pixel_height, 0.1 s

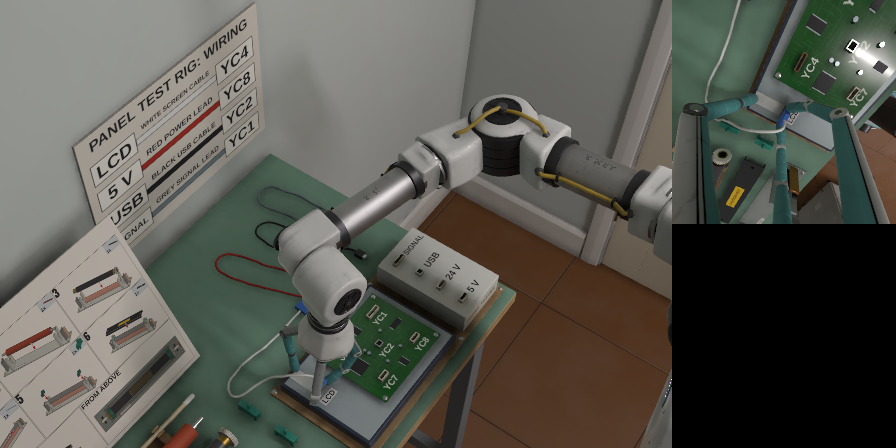R -19 1393 801, -6 100 4, 78 7 -62, 42, tips 0 -51 199, 14 2 199, -17 3 201. Base. Camera 1437, 0 78 63, 100 0 0

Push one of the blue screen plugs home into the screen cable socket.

R319385041500500500485t500499500i496503497m506501497 B500500500
